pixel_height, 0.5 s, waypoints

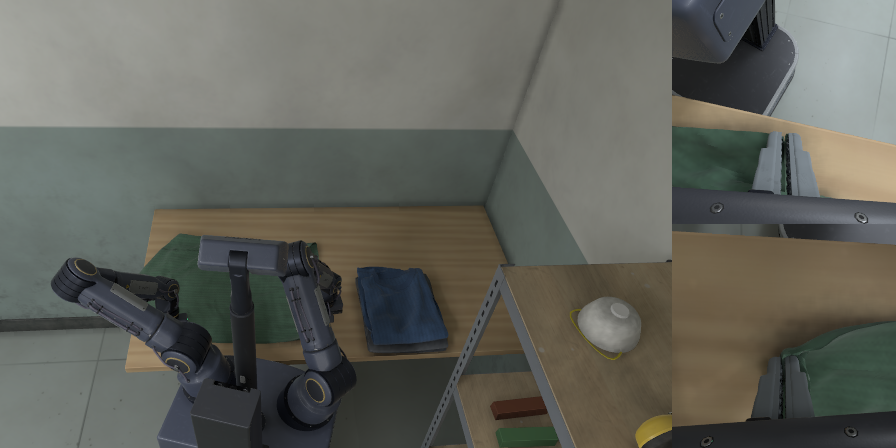R 79 1553 1112, 0 100 0, -97 0 -24, 2. L -395 1561 983, 10 90 -41, -97 0 -24, 4. Base. Camera 1603, 6 70 72, 100 -8 0

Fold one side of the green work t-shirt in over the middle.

R322322060501519500498 L169352080477502495502 B500500500
